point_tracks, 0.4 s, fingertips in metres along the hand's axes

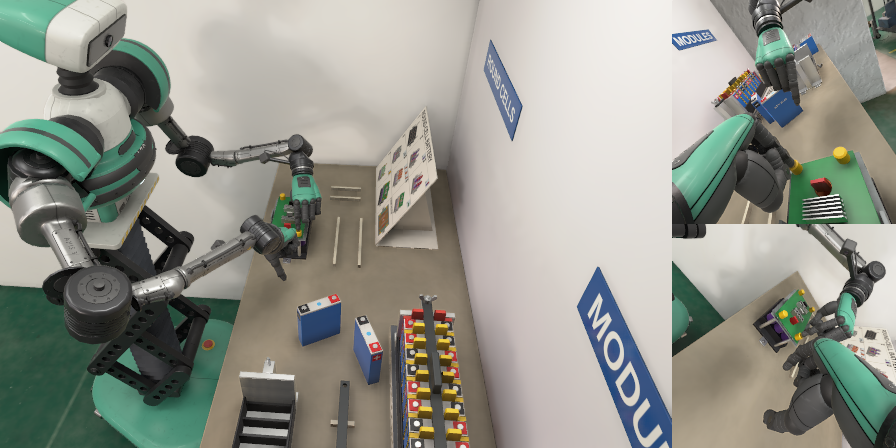R -128 98 1193, 24 73 64, -6 -65 76, 39, tips 15 9 124, 15 84 126, 6 44 74, -10 40 66, -22 39 60. L -100 5 1330, -4 93 35, -20 -35 91, 0, tips 21 -44 80, 18 -47 124, 6 -44 74, -10 -41 66, -22 -39 60. Base. Camera 1785, 1 -76 -65
0: (266.3, 227.6, 1.116)
1: (282.1, 272.0, 1.171)
2: (282.7, 254.7, 1.216)
3 thumb: (0.015, 0.009, 0.124)
4 index: (0.015, 0.084, 0.126)
5 middle: (0.006, 0.044, 0.074)
6 ring: (-0.010, 0.040, 0.066)
7 little: (-0.022, 0.039, 0.060)
10: (298.8, 182.3, 1.287)
11: (297.7, 223.5, 1.339)
12: (298.7, 226.1, 1.320)
13 thumb: (0.021, -0.044, 0.080)
14 index: (0.018, -0.047, 0.124)
15 middle: (0.006, -0.044, 0.074)
16 ring: (-0.010, -0.041, 0.066)
17 little: (-0.022, -0.039, 0.060)
base: (0.000, 0.000, 0.000)

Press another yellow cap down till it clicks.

0: (266.1, 227.6, 1.116)
1: (282.0, 272.0, 1.171)
2: (282.6, 254.6, 1.216)
6 ring: (-0.010, 0.040, 0.065)
7 little: (-0.021, 0.039, 0.060)
10: (298.7, 185.7, 1.299)
11: (297.7, 226.5, 1.351)
12: (298.8, 229.1, 1.333)
13 thumb: (0.021, -0.045, 0.081)
14 index: (0.018, -0.048, 0.125)
16 ring: (-0.010, -0.040, 0.067)
